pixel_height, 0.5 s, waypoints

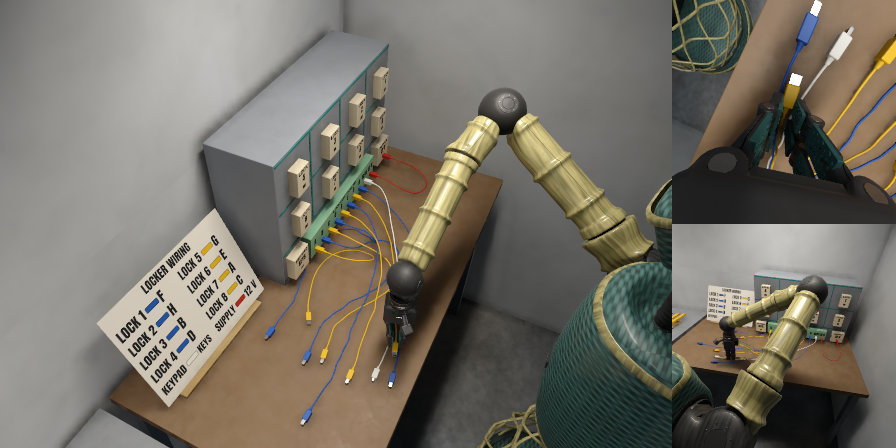R 160 1215 792, -1 100 -5, -98 0 17, 14. Base. Camera 1265, 0 71 71, 100 0 0

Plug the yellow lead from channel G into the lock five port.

R400269119499544500486 B500500500
